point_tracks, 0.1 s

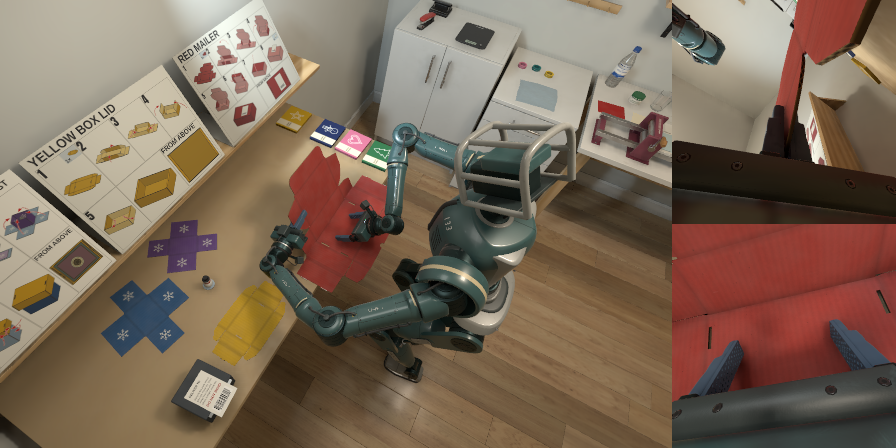R 37 10 1361, -71 4 70, 46 -72 51, 100. L -114 -34 1249, 42 -81 42, -83 -15 54, 3. Base. Camera 1957, 6 -55 -83
0: (370.4, 224.8, 1.277)
1: (337.5, 237.9, 1.331)
2: (352.1, 214.2, 1.392)
10: (284.3, 242.4, 1.199)
11: (298.6, 212.5, 1.255)
12: (303.9, 213.4, 1.242)
base: (0.000, 0.000, 0.000)

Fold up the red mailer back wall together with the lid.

0: (370.1, 225.5, 1.284)
1: (337.6, 238.7, 1.339)
2: (352.4, 215.2, 1.399)
10: (291.5, 243.5, 1.179)
11: (306.9, 213.9, 1.237)
12: (313.2, 216.1, 1.228)
